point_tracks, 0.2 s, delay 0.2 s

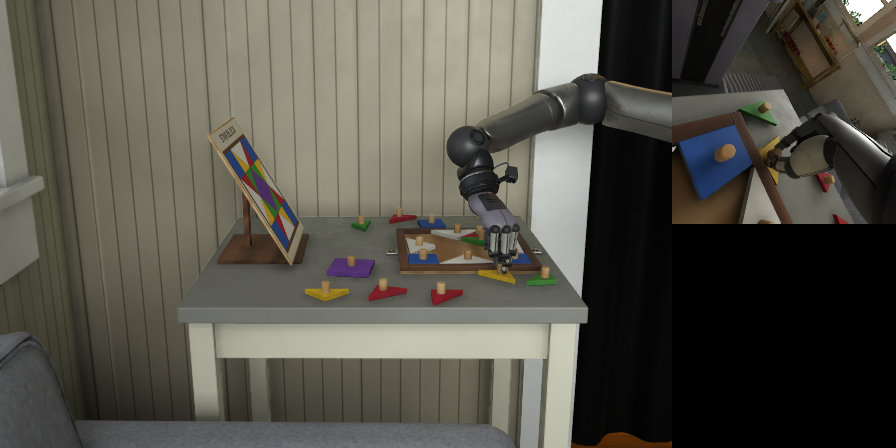R 264 64 1188, 3 97 26, 30 24 -92, 2, tips 13 28 105, 13 50 106, 5 36 62, -8 34 55. Base. Camera 406, -2 -96 -27
0: (502.2, 189.7, 1.157)
1: (496.4, 261.0, 1.198)
2: (503.4, 265.0, 1.178)
3: (0.013, 0.028, 0.105)
4: (0.013, 0.050, 0.106)
5: (0.005, 0.036, 0.062)
6: (-0.008, 0.034, 0.055)
base: (0.000, 0.000, 0.000)

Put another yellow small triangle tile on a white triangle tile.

0: (502.5, 180.2, 1.153)
1: (497.2, 252.3, 1.194)
2: (503.4, 255.7, 1.175)
3: (0.014, 0.039, 0.102)
4: (0.015, 0.040, 0.103)
5: (0.005, 0.036, 0.057)
6: (-0.008, 0.034, 0.051)
